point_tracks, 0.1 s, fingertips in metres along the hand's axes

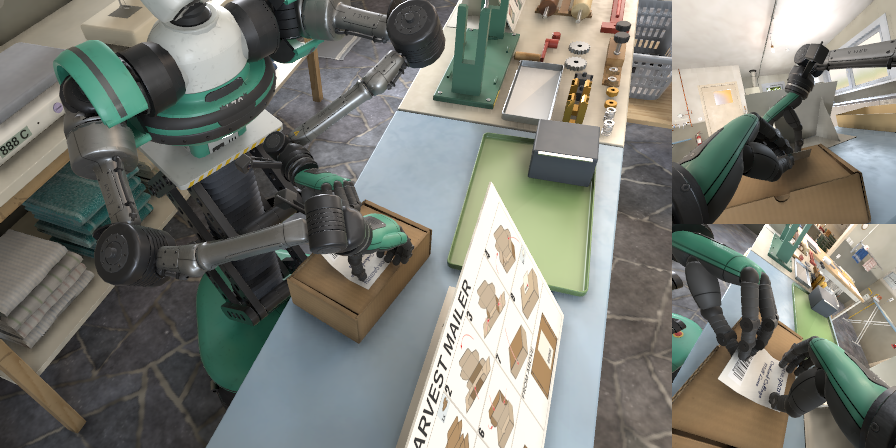R 62 66 890, 9 68 72, 66 -59 47, 40, tips 15 19 124, 21 74 125, 4 73 125, -12 75 121, -27 77 109. L -3 19 910, 27 95 -13, -56 26 79, 0, tips 16 -39 124, 21 -52 125, 4 -54 125, -12 -56 121, -28 -54 109. Base. Camera 784, -9 -68 -73
0: (368.8, 212.2, 0.803)
1: (360.7, 273.7, 0.876)
2: (383.2, 251.2, 0.904)
3 thumb: (0.015, 0.019, 0.124)
4 index: (0.021, 0.074, 0.125)
5 middle: (0.004, 0.073, 0.125)
6 ring: (-0.012, 0.075, 0.121)
7 little: (-0.027, 0.077, 0.109)
10: (314.4, 167.9, 0.925)
11: (329.9, 235.4, 0.918)
12: (336.4, 232.5, 0.902)
13 thumb: (0.016, -0.039, 0.124)
14 index: (0.021, -0.052, 0.125)
15 middle: (0.004, -0.054, 0.125)
16 ring: (-0.012, -0.056, 0.121)
17 little: (-0.028, -0.054, 0.109)
base: (0.000, 0.000, 0.000)

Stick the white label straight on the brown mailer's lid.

0: (369.2, 217.5, 0.810)
1: (360.5, 277.8, 0.883)
2: (382.8, 255.2, 0.911)
3 thumb: (0.015, 0.020, 0.124)
4 index: (0.021, 0.076, 0.125)
5 middle: (0.004, 0.076, 0.126)
10: (315.0, 168.3, 0.925)
11: (329.9, 236.1, 0.919)
12: (337.7, 232.7, 0.900)
13 thumb: (0.016, -0.036, 0.124)
14 index: (0.021, -0.055, 0.125)
15 middle: (0.004, -0.057, 0.125)
16 ring: (-0.012, -0.059, 0.121)
17 little: (-0.028, -0.056, 0.109)
